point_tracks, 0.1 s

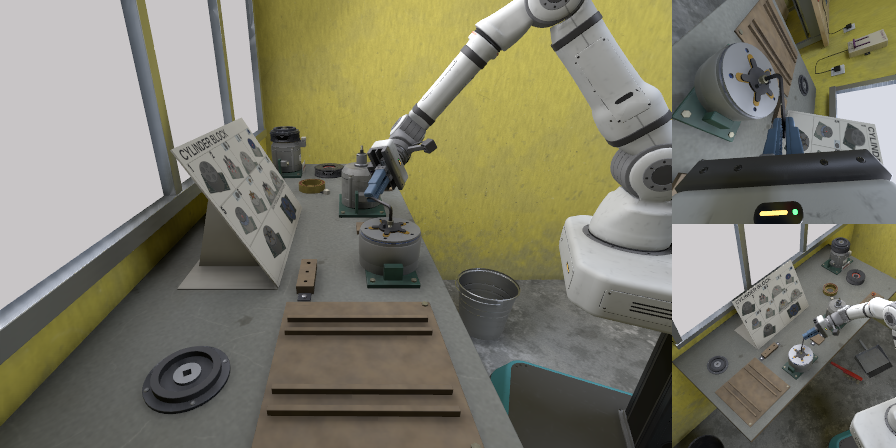R 77 -64 745, -45 73 -52, -45 -69 -57, 5. Base. Camera 369, -1 -92 -40
0: (391.4, 158.1, 0.808)
1: (373.1, 197.6, 0.752)
2: (368.6, 189.0, 0.738)
base: (0.000, 0.000, 0.000)

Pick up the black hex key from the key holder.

0: (391.4, 158.3, 0.808)
1: (374.4, 200.2, 0.757)
2: (367.1, 186.5, 0.734)
